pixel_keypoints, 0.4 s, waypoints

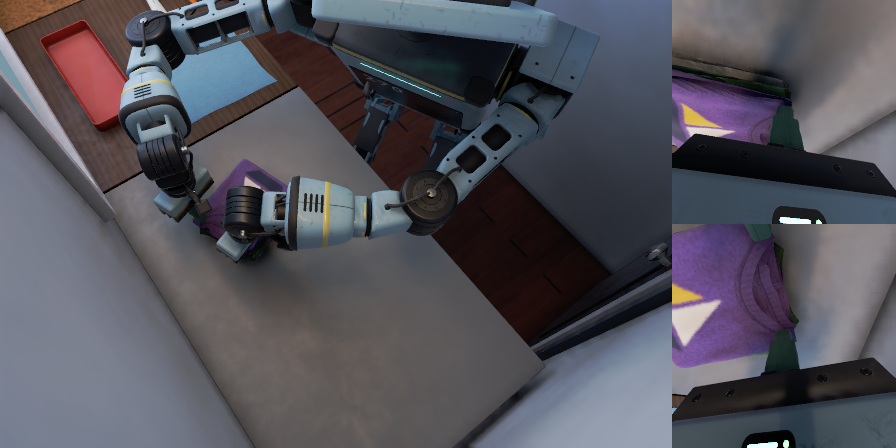R -290 -18 1083, 8 49 87, -55 75 -36, 0. L -192 46 1056, -18 32 93, -55 75 -37, 0. Base. Camera 1827, 2 -43 -90

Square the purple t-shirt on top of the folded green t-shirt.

R348396466375444467367459465 L414461465410501468418487470 B500500500
